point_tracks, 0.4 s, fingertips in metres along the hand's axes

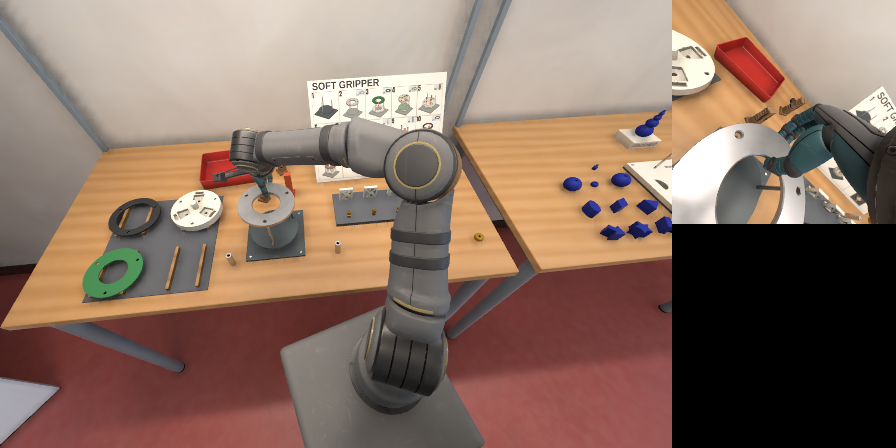R -180 -95 720, 2 63 77, -12 -77 63, 30, tips 13 16 105, 17 59 105, 3 59 105. Base. Camera 663, 0 -59 -80
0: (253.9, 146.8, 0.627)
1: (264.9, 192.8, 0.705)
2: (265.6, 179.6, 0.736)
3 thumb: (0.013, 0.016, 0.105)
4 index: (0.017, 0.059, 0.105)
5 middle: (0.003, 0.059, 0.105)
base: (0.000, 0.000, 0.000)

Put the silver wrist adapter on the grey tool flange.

0: (255.4, 153.1, 0.643)
1: (266.6, 195.4, 0.725)
2: (266.9, 186.2, 0.747)
3 thumb: (0.014, 0.036, 0.100)
4 index: (0.017, 0.046, 0.102)
5 middle: (0.004, 0.052, 0.103)
